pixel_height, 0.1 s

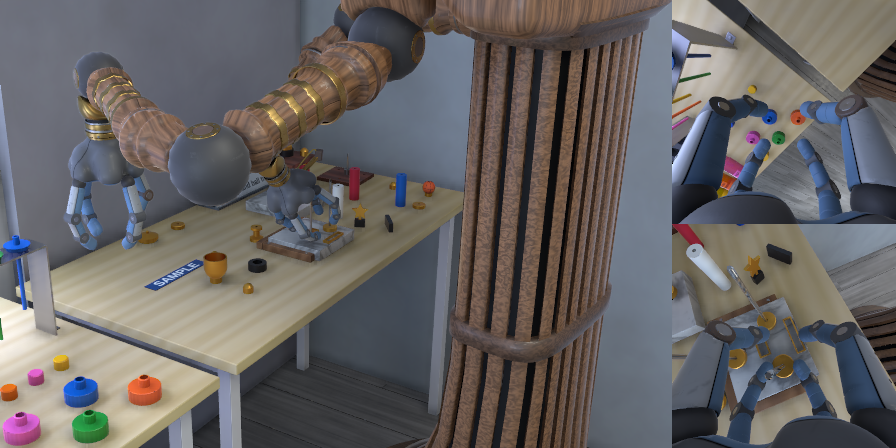R -34 799 2005, 47 78 41, -5 49 -87, 56, tips 0 -42 179, 42 0 179, 0 34 178, -40 2 179. L -391 606 1456, 0 100 0, 63 0 77, 69, tips 0 45 179, 44 0 179, 0 -44 179, -44 0 179. Base. Camera 874, 1 37 93, 100 -2 0

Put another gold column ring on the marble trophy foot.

R315226064500500501485i500500500m495495498r506504498 L111232268500500500501t500501500i501500500m500499500r500500500 B500500500
